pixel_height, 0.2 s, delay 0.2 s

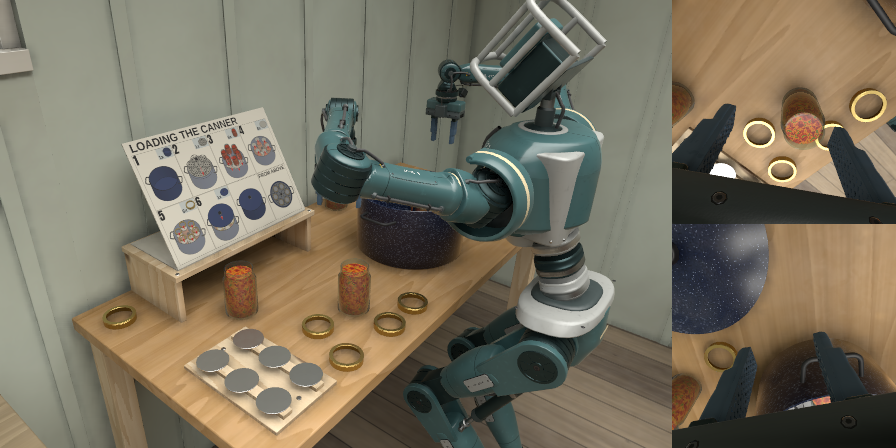R 344 514 1630, 1 100 -1, 83 -1 -55, 50. L 13 512 1136, -2 100 -1, 99 1 -13, 80. Base. Camera 765, 0 45 89, 100 -1 0

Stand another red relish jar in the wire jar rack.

R442137251 L338200253 B500545500
